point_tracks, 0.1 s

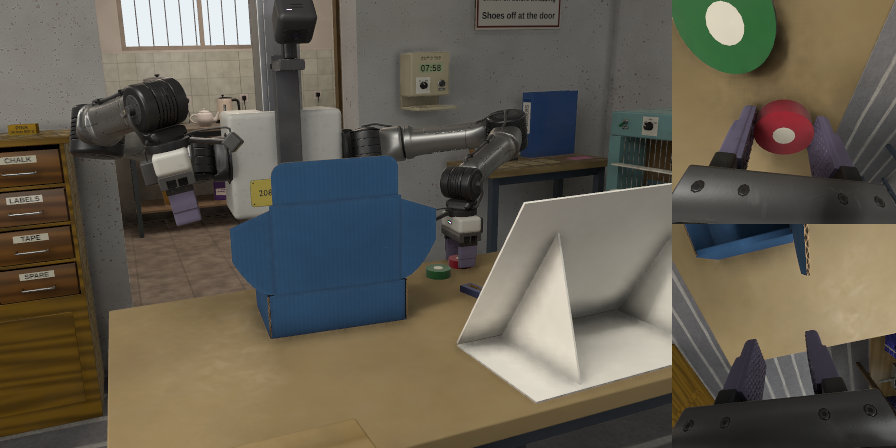R -239 -19 951, 20 93 30, 26 24 -93, 42. L 283 77 1353, 3 97 24, -26 -22 94, 53. Base. Camera 431, -3 -97 -24
0: (164.9, 137.6, 0.915)
1: (185.6, 206.6, 0.980)
2: (186.6, 215.3, 0.922)
10: (460.1, 205.5, 1.324)
11: (452.1, 252.7, 1.387)
12: (466.8, 261.5, 1.318)
base: (0.000, 0.000, 0.000)

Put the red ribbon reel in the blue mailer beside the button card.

0: (164.9, 137.5, 0.915)
1: (185.5, 206.5, 0.980)
2: (186.5, 215.2, 0.921)
10: (460.2, 200.3, 1.321)
11: (452.4, 247.9, 1.383)
12: (466.6, 256.2, 1.317)
